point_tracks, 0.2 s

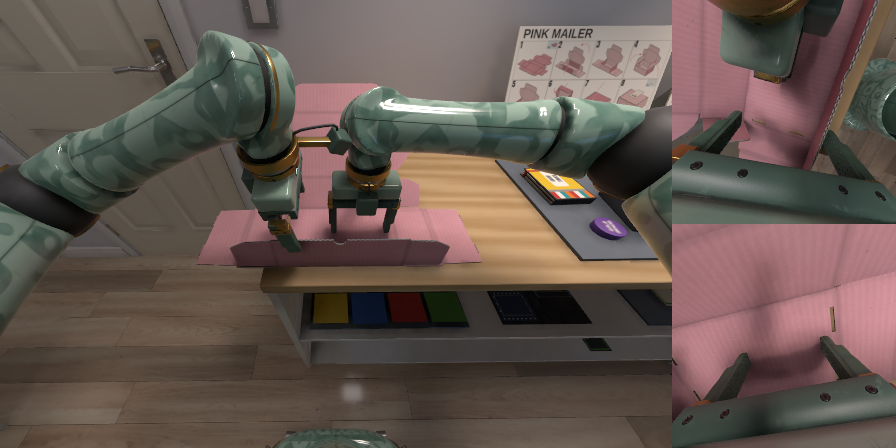R 49 4 455, 0 65 76, 100 0 0, 96. L -69 -16 385, 7 50 86, 2 87 -50, 110. Base. Head 0 49. Camera 1209, 0 -66 -75
0: (365.3, 177.2, 0.364)
1: (330.7, 224.8, 0.455)
2: (387.6, 224.7, 0.455)
10: (274.0, 162.5, 0.281)
11: (292.1, 248.5, 0.353)
12: (297.4, 184.2, 0.418)
base: (0.000, 0.000, 0.000)
head: (-0.002, 0.849)

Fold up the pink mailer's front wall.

0: (365.9, 182.2, 0.372)
1: (331.2, 228.1, 0.462)
2: (387.2, 228.0, 0.464)
10: (278.6, 159.5, 0.305)
11: (294.7, 240.2, 0.377)
12: (299.1, 180.2, 0.441)
